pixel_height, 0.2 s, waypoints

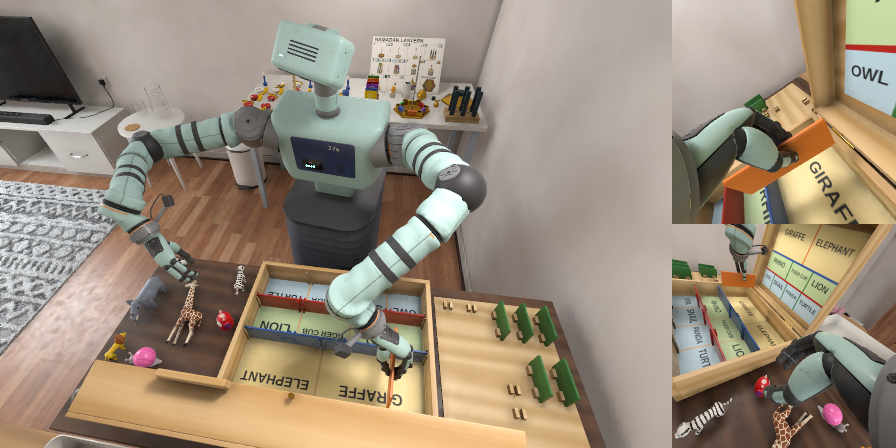R -362 618 459, 40 90 17, 39 0 -92, 34, tips 13 16 104, 20 62 105, 6 63 105. L 107 669 231, -1 96 -28, -99 3 14, 1, tips 13 -31 104, 21 -45 105, 5 -46 105. Base. Camera 818, -1 71 70, 100 1 0

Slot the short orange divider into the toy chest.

R190267200500500500501t500500500i500499500m500499500 L365367149500500500499t503486495i498507497m500506497 B500500500
